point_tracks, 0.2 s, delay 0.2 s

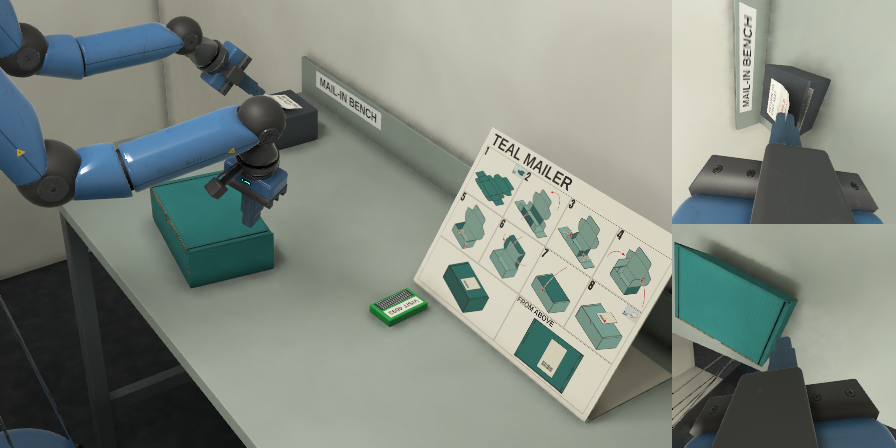R -142 -12 1706, -13 65 75, 83 48 -27, 0. L -169 -282 2153, 58 39 71, -60 80 6, 0. Base. Camera 1055, 1 -84 -54
0: (255.3, 166.4, 1.616)
1: (245.4, 212.7, 1.709)
2: (255.1, 218.4, 1.704)
10: (217.3, 61.3, 2.068)
11: (252.3, 93.8, 2.153)
12: (258.0, 86.1, 2.152)
base: (0.000, 0.000, 0.000)

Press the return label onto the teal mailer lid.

0: (253.8, 162.0, 1.624)
1: (246.3, 212.1, 1.712)
2: (254.7, 219.1, 1.703)
10: (218.3, 40.0, 2.025)
11: (254.1, 74.1, 2.110)
12: (260.0, 66.3, 2.109)
